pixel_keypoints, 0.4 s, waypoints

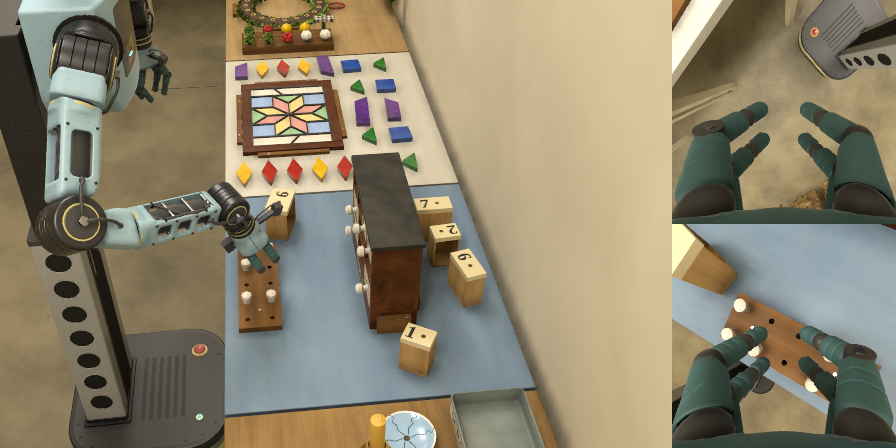R -159 68 1672, 22 47 86, 56 66 -50, 31, tips 19 -23 131, 19 23 131, -19 24 131, -19 -23 131. L -495 -355 2116, 8 80 59, -62 50 -60, 30, tips 19 23 131, 19 -23 131, -19 -23 131, -19 23 131. Base. Camera 1215, 0 -77 -64

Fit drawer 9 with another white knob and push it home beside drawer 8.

R401471536397525522408548515t500500500i500500500m500500500r500501499 L307241500309309499325296501t500500500i500500500m500500500r500500500
